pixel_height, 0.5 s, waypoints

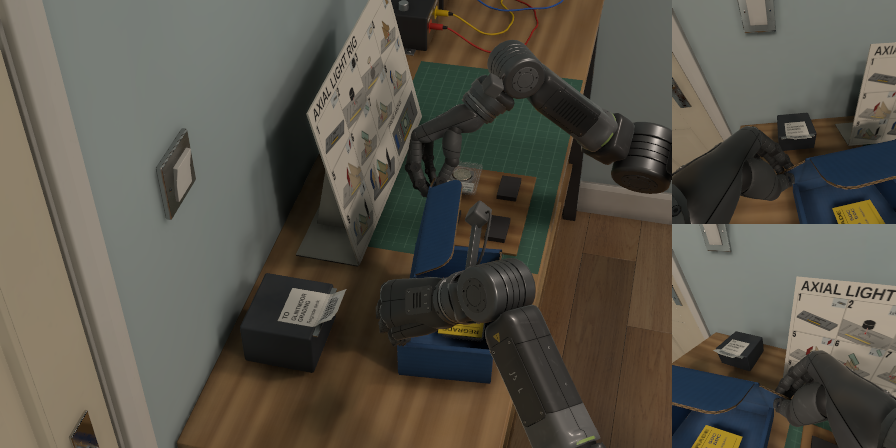R 86 1096 1311, -16 83 -53, -96 0 28, 0, tips 15 38 124, 20 52 124, 4 53 126, -13 55 121, -27 50 109. L 43 1096 1058, 3 84 54, 100 1 -6, 0, tips 15 -40 125, 21 -53 125, 4 -55 125, -13 -55 122, -28 -51 109. Base. Camera 1257, -3 66 75, 100 5 0

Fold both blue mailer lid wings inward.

R436191158498539501500t501512496i500496499m501493496r500498499l500500500 L417308158503461500500t501487496i499508497m500503498r501504498l500500500 B500500500
